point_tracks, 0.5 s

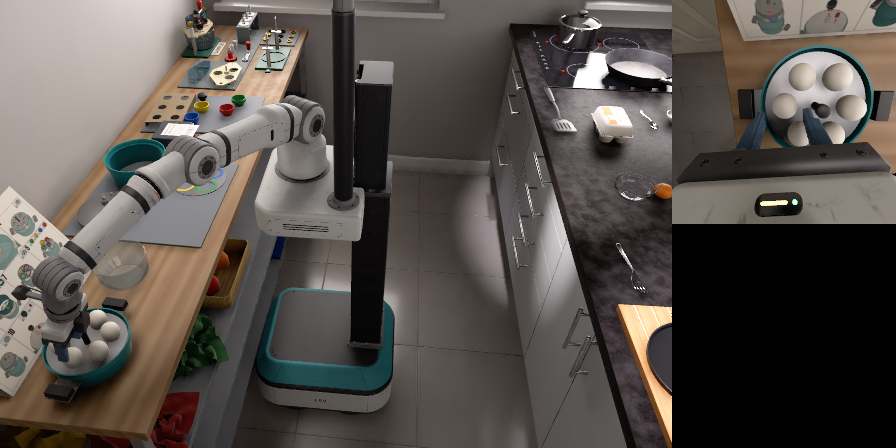R -580 264 1213, -22 72 66, 9 -66 75, 51. Base. Camera 1106, -1 -75 -66
0: (63.0, 310.3, 1.133)
1: (61.4, 357.8, 1.186)
2: (75.8, 331.1, 1.239)
base: (0.000, 0.000, 0.000)

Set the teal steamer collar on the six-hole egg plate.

0: (63.8, 314.1, 1.142)
1: (62.2, 361.1, 1.195)
2: (76.4, 334.4, 1.248)
